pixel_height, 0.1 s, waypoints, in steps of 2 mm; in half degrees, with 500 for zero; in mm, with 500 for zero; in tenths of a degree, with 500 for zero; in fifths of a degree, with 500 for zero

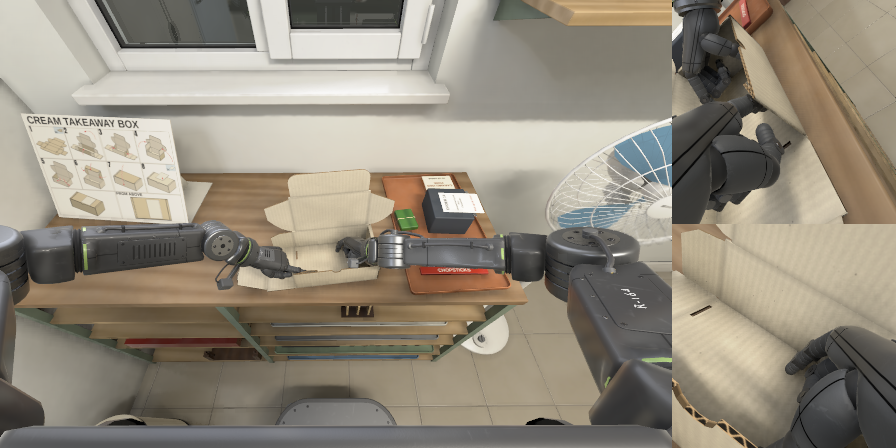R 18 620 361, -36 93 -12, -31 0 95, 48, tips 14 -2 104, 13 81 104, 5 36 62, -8 34 55, -18 33 50. L -148 608 306, -3 100 -1, -98 -3 -20, 0, tips 22 -71 73, 24 -116 86, 5 -37 63, -8 -34 55, -18 -33 50. Base. Head 0 52. Camera 1404, 0 78 62, 100 0 0

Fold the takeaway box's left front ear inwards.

R341262388500501500485t498510500i498498500m500500500r500499498l500500500 L259273402496478513500t500500500i502494492m500501499r500500500l501500500 B500500500 E497497
